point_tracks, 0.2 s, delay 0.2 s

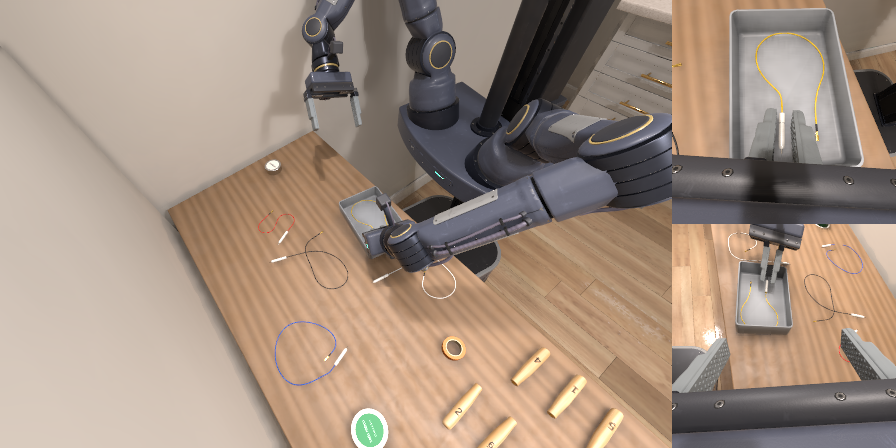R 3 -254 777, 21 98 5, -89 21 -40, 110. L 108 19 774, -13 -11 99, 95 -29 9, 14. Camera 701, -8 -55 -83
0: (326.5, 74.9, 0.771)
1: (358.5, 120.5, 0.803)
2: (312.7, 124.4, 0.750)
10: (392.8, 237.8, 0.655)
11: (384.1, 228.4, 0.775)
12: (371.4, 232.3, 0.772)

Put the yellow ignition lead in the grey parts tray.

0: (326.5, 74.9, 0.771)
1: (358.5, 120.6, 0.803)
2: (312.7, 124.4, 0.750)
10: (405.3, 226.4, 0.581)
11: (391.4, 212.2, 0.700)
12: (369.7, 221.5, 0.691)
